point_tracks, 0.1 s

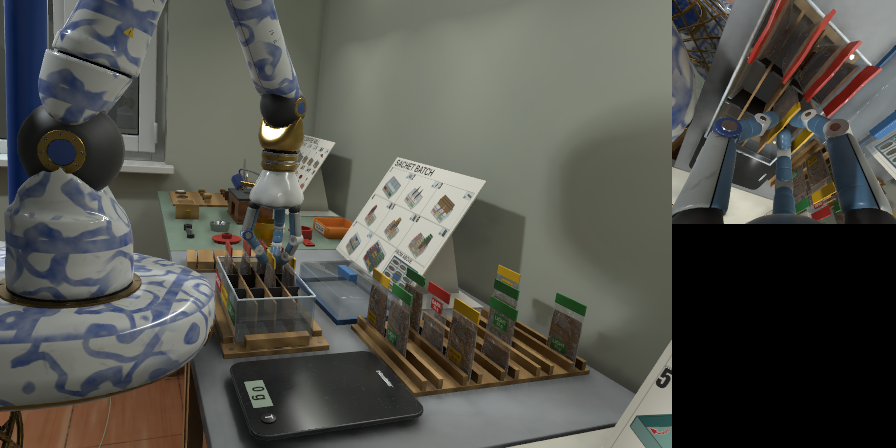R -108 55 866, -9 97 22, 89 -1 45, 14, tips 0 -16 146, 13 8 146, -13 7 146. Base. Camera 367, 9 -97 -21
0: (276.8, 185.9, 0.841)
1: (262.4, 255.6, 0.859)
2: (281.3, 254.8, 0.874)
3: (0.000, -0.016, 0.146)
4: (0.013, 0.008, 0.146)
5: (-0.013, 0.007, 0.146)
base: (0.000, 0.000, 0.000)

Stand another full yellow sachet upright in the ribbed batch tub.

0: (277.0, 185.1, 0.840)
1: (261.1, 254.9, 0.857)
2: (283.0, 254.0, 0.875)
3: (0.000, -0.019, 0.147)
4: (0.016, 0.009, 0.147)
5: (-0.016, 0.009, 0.147)
